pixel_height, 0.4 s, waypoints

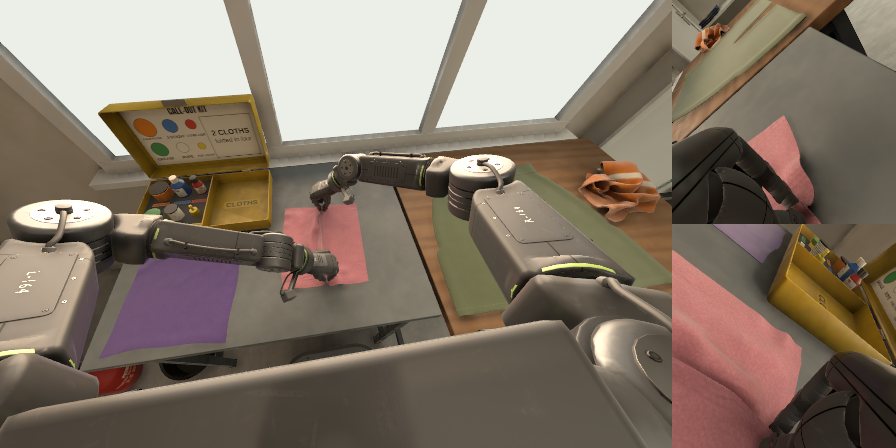R -48 582 451, 0 100 0, -99 0 12, 0, tips 13 30 106, 14 43 105, 5 37 57, -8 34 51, -18 33 46. L -25 582 214, 0 100 0, -97 0 -26, 0, tips 12 -33 105, 14 -45 106, 5 -37 57, -8 -34 51, -18 -33 46. Base. Head -9 56. Camera 595, 0 83 56, 100 0 0

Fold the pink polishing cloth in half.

R322204030500500500500t500515496i501492497m500501498r500501497l500501497 L327274030500500500500t502492497i501508497m500499497r500499497l501499498
